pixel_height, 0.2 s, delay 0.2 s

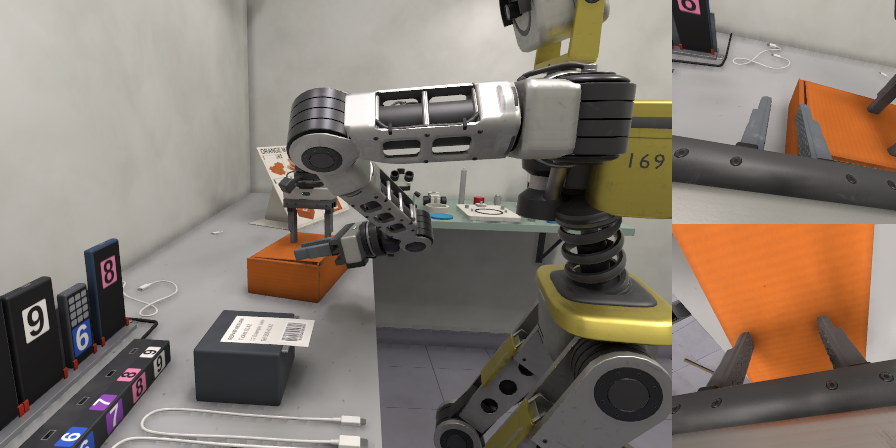R -51 260 952, 3 100 -1, -95 3 30, 71. L -53 237 781, -92 28 28, 28 -3 96, 29. Base. Camera 354, 1 23 97, 100 -2 0

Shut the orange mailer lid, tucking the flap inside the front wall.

R311241086501500504501 L304249117 B500500500
